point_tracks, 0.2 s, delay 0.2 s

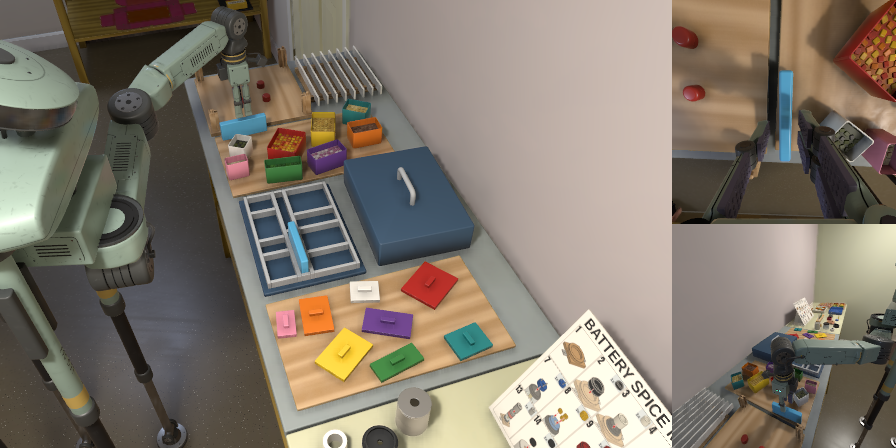R -262 -325 1721, 2 71 70, 37 65 -67, 33. Base. Camera 1082, -1 -71 -70
0: (234.6, 66.9, 1.636)
1: (237.7, 100.6, 1.738)
2: (242.7, 110.5, 1.703)
base: (0.000, 0.000, 0.000)

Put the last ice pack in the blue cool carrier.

0: (235.6, 71.1, 1.642)
1: (238.2, 104.3, 1.744)
2: (243.2, 114.4, 1.709)
